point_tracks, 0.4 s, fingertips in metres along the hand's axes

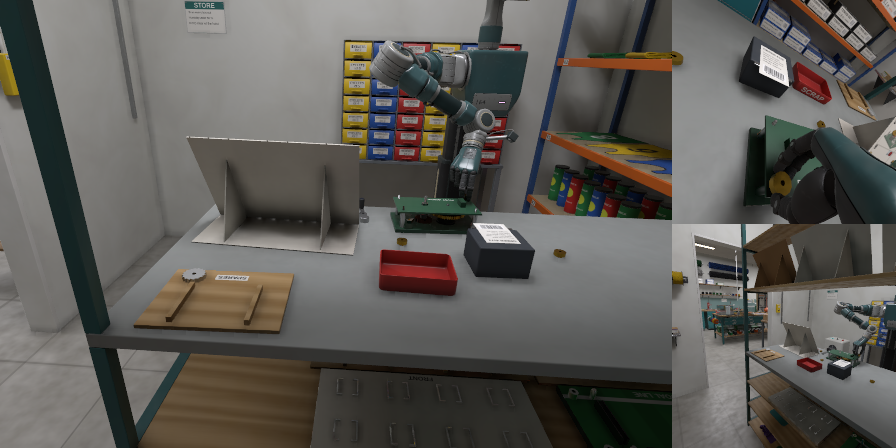R 390 -86 1184, -3 92 40, -47 34 -82, 19, tips 12 30 124, 24 64 125, 5 64 125, -10 43 56, -22 42 51. Base. Camera 455, 2 -92 -39
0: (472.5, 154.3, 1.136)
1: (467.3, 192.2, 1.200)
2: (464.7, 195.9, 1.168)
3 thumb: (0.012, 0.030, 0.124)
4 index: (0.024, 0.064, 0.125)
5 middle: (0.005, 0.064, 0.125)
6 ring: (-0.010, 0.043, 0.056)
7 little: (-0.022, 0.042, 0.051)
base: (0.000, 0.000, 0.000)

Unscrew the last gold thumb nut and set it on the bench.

0: (472.2, 154.1, 1.138)
1: (463.0, 192.6, 1.194)
2: (468.4, 195.1, 1.174)
3 thumb: (0.014, 0.040, 0.121)
4 index: (0.023, 0.060, 0.124)
5 middle: (0.007, 0.058, 0.123)
7 little: (-0.021, 0.042, 0.051)
